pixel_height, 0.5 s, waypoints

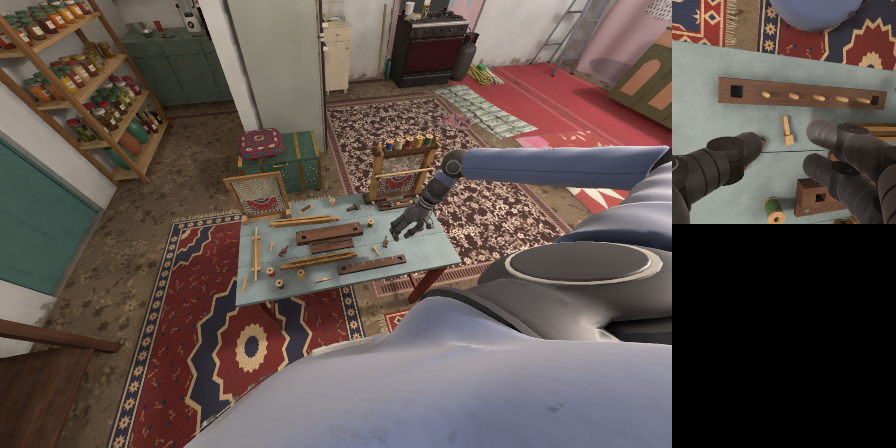R 278 801 529, -28 95 -12, -93 -30 -22, 33, tips 0 -29 176, 15 27 178, -15 27 178. Base. Head -23 53. Camera 999, 0 81 59, 100 0 0

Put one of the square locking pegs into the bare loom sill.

R379243104510472484501t500500500i500500500m500500500 E500500
